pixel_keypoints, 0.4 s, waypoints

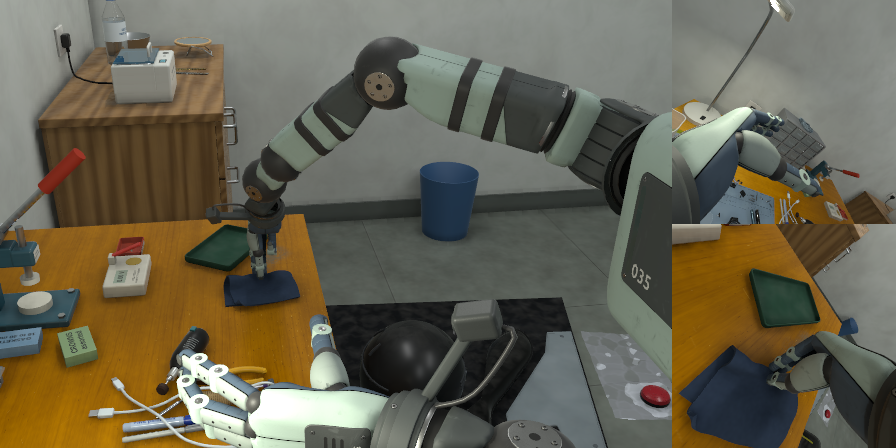R -134 81 1216, 2 97 23, -14 -23 96, 2, tips 12 28 106, 20 42 105, 6 43 106, -8 35 51. L -56 87 494, -45 -42 79, 89 -23 39, 81, tips 13 10 103, 18 -89 104, 3 -89 105, -11 -90 102. Camera 628, 0 -90 -44

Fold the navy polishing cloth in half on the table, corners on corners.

R420464494423566497423562493t501508498i499496499m500497499r500500500 L496851500484650500353712500
